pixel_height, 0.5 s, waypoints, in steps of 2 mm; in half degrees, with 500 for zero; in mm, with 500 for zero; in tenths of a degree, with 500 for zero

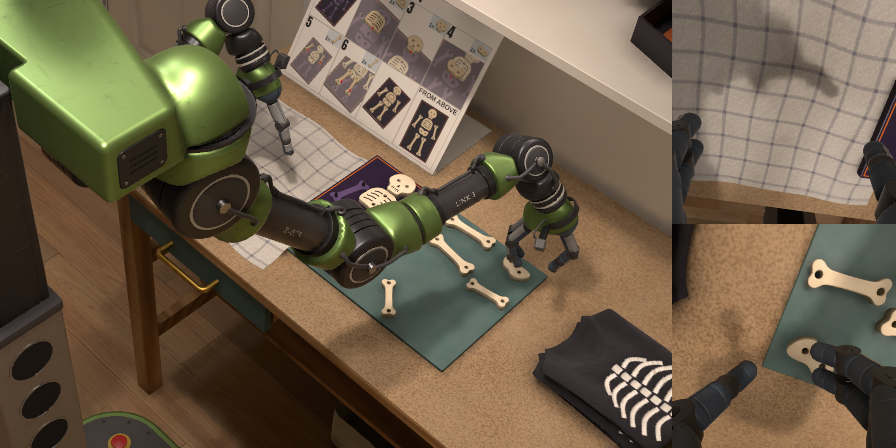R 452 1380 1209, 0 100 0, -96 0 28, 44, tips 0 -31 146, 12 30 147, -12 30 147. L -48 1335 1460, 0 100 0, 78 0 -62, 126, tips 0 75 145, 12 -74 147, -12 -74 147. Base. Camera 2248, 5 73 68, 100 -7 0

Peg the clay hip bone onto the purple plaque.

R535258434500531500524t500488500i500512500m500512500 L256127456
